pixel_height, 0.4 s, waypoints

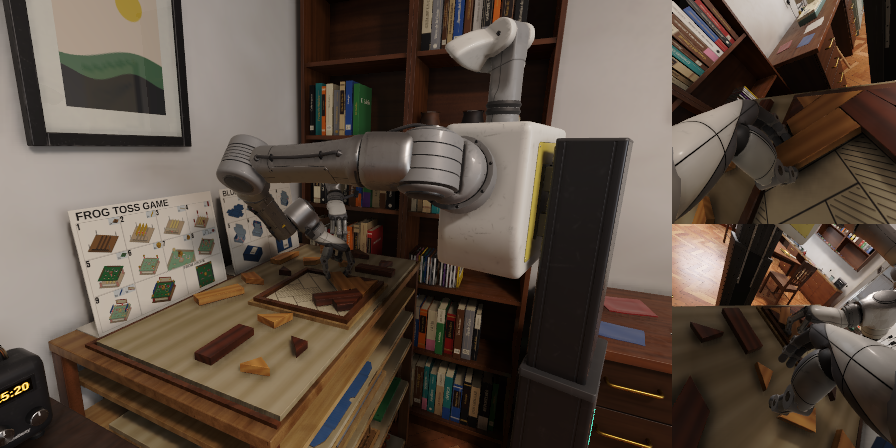R 21 343 1286, 0 100 -4, 6 -4 -100, 54, tips 13 16 134, 26 86 136, 7 86 135, -11 43 71. L 9 400 1073, 3 100 2, -95 3 -32, 39, tips 14 -22 134, 26 -77 135, 7 -77 135, -11 -47 60. Base. Camera 449, 0 22 98, 100 -1 0

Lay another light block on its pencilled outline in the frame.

R340238106t500500500i500500500m500501500r500500500 L336273048500500500501t500501500i500499500m500499500r500501500 B500500500
